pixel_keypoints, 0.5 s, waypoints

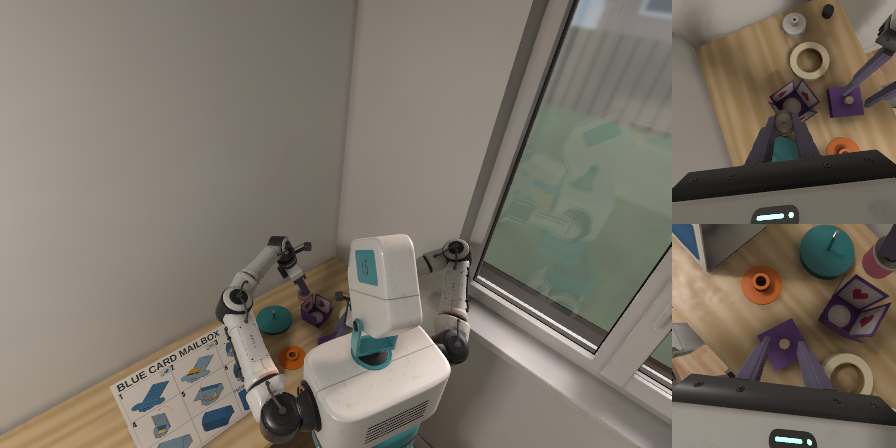R 0 401 1424, -43 70 56, 15 -56 81, 50. L -120 244 1487, 26 67 69, 49 53 -70, 30. Base. Camera 1218, 7 -82 -57

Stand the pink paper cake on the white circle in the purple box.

L472576512483607517477598510 B500500500
